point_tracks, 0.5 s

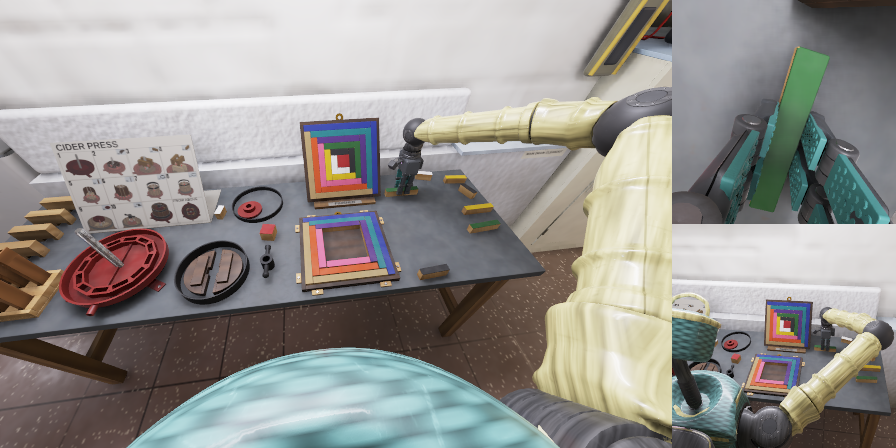R 265 -145 953, 0 68 74, -12 -73 67, 21. Base. Camera 1346, 0 -68 -73
0: (408.0, 160.5, 0.865)
1: (402.9, 189.9, 0.939)
2: (399.8, 183.5, 0.967)
base: (0.000, 0.000, 0.000)

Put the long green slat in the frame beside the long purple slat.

0: (419.1, 154.6, 0.787)
1: (411.4, 186.6, 0.864)
2: (410.8, 181.0, 0.886)
